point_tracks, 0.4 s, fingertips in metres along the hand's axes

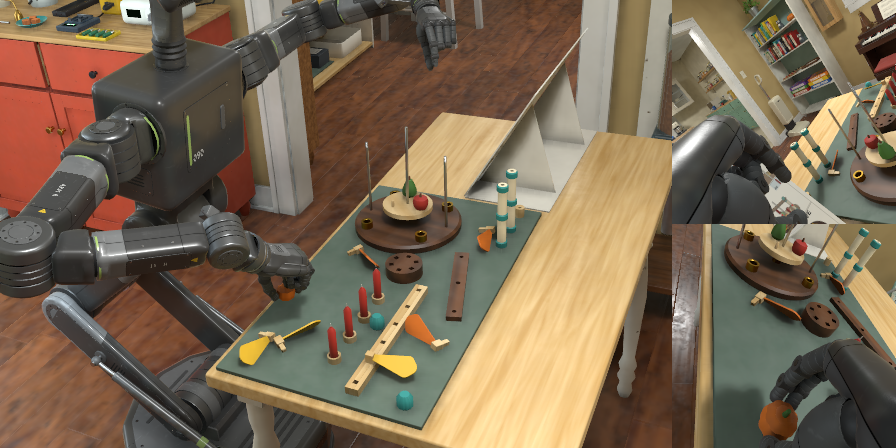R -92 118 1545, 4 72 69, 83 -40 38, 28, tips 15 25 125, 23 67 125, 6 68 125, -10 40 59, -21 40 54. L 216 -362 1912, 9 100 -1, -15 2 99, 15, tips 15 -26 124, 16 -68 125, 6 -44 74, -10 -40 66, -21 -39 60. Base. Camera 955, -8 -85 -52
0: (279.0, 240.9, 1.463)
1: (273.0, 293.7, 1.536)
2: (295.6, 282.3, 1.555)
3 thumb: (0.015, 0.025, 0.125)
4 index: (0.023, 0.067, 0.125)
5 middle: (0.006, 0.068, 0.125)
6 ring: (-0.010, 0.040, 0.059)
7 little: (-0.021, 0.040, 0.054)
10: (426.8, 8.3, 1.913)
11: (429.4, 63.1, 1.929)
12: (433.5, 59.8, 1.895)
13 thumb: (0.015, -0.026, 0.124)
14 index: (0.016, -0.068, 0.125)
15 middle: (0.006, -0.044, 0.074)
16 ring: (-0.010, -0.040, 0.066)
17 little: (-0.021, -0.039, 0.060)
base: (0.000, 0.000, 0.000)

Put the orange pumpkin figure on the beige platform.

0: (285.9, 233.4, 1.474)
1: (283.4, 284.1, 1.551)
2: (299.3, 276.7, 1.562)
3 thumb: (0.016, 0.038, 0.122)
4 index: (0.023, 0.063, 0.124)
5 middle: (0.006, 0.062, 0.123)
6 ring: (-0.011, 0.042, 0.057)
7 little: (-0.022, 0.042, 0.051)
10: (426.9, 8.3, 1.913)
11: (429.6, 63.1, 1.929)
12: (433.5, 59.9, 1.895)
14 index: (0.015, -0.068, 0.125)
17 little: (-0.021, -0.039, 0.059)
